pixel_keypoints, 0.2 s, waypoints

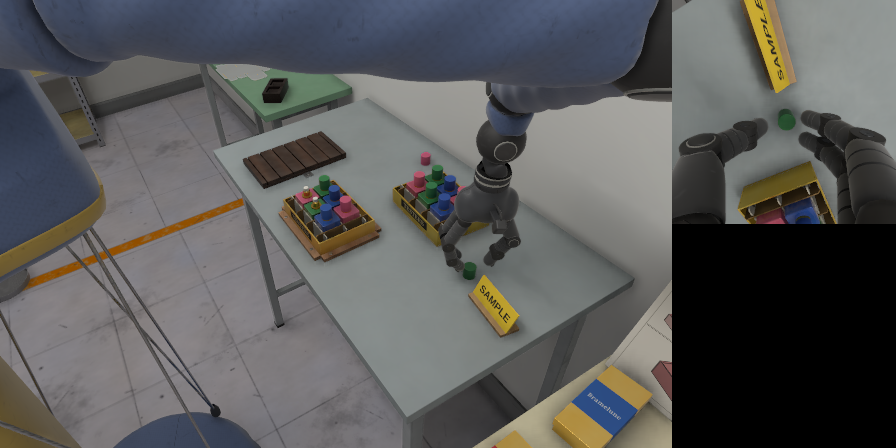R 271 64 967, 2 76 65, -100 0 3, 39, tips 0 -31 177, 15 30 178, -15 30 178. Base. Camera 748, -8 -76 -65

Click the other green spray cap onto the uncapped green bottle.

R646485509648555508623554508t500505500i500495500m500497500 B500500500
